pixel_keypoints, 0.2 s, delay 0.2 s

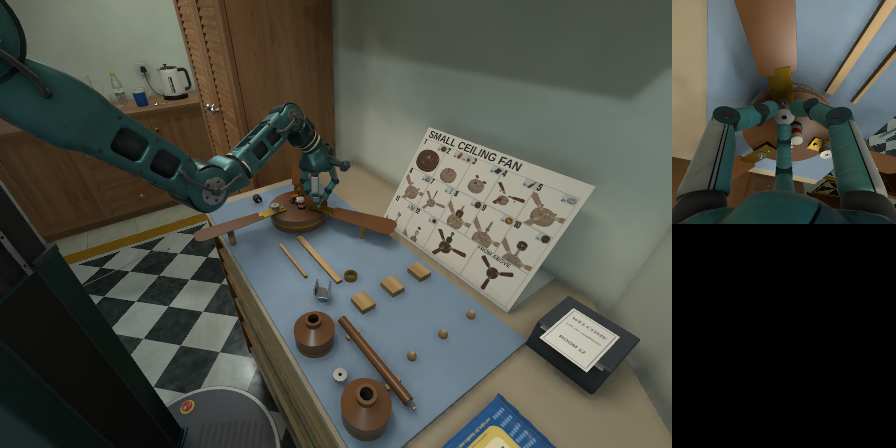R -48 -75 901, 2 81 58, -91 25 -33, 18, tips 0 -17 151, 15 9 151, -15 9 152. Base. Camera 566, -2 -81 -58

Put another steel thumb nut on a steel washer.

R480404505486461502479464508t499514493i482492490m521486486 B500500500
